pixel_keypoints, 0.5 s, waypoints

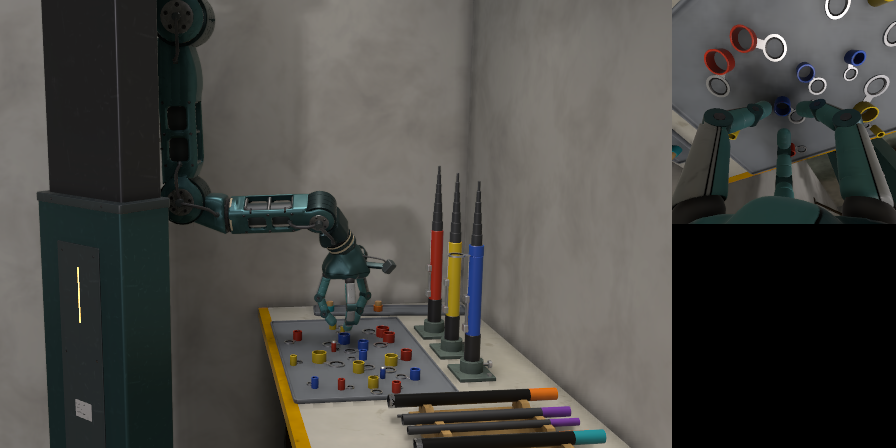R 18 197 1752, -1 98 17, -75 11 -66, 35, tips 0 -26 153, 22 13 152, -22 13 152. Base. Camera 548, 1 -99 -17

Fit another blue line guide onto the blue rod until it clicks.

R509576503516658501500664505t500505500i496498500m504498500 B500500500
